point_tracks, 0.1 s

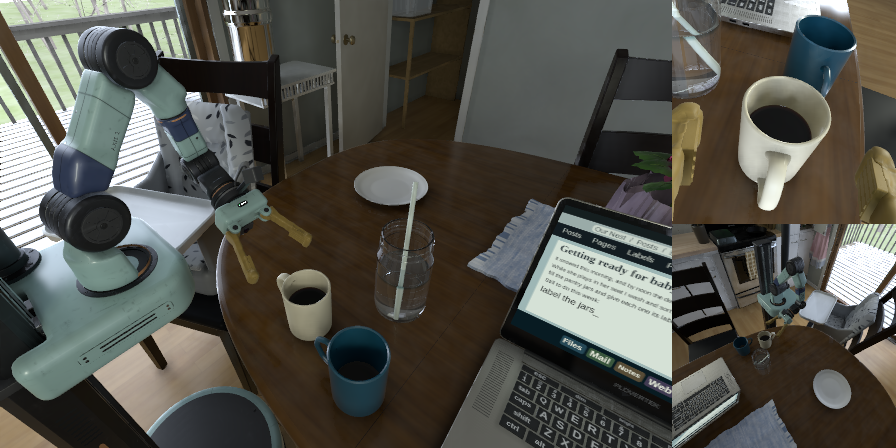R -93 53 571, 67 71 -21, -68 47 -56, 100. Camera 513, -4 -79 -61
0: (235.1, 204.5, 0.596)
1: (305.2, 237.0, 0.605)
2: (249.5, 274.9, 0.537)

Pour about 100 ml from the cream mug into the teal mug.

0: (241.7, 219.1, 0.599)
1: (311.4, 251.4, 0.607)
2: (256.7, 290.9, 0.539)
